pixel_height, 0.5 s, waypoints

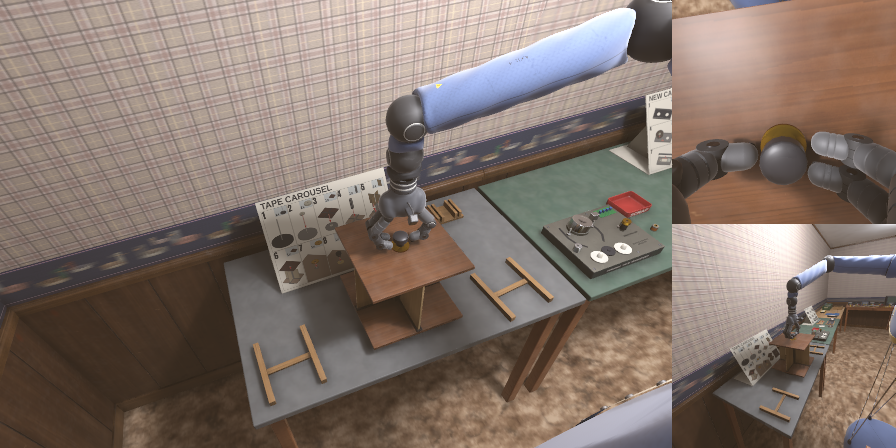R 107 747 715, -1 100 0, -99 -1 -14, 46, tips 0 -35 158, 15 33 160, -15 33 160. Base. Camera 1017, -5 68 73, 100 8 0

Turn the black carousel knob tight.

R399240270500394501501t500500500i500500500m500500500 B500500500
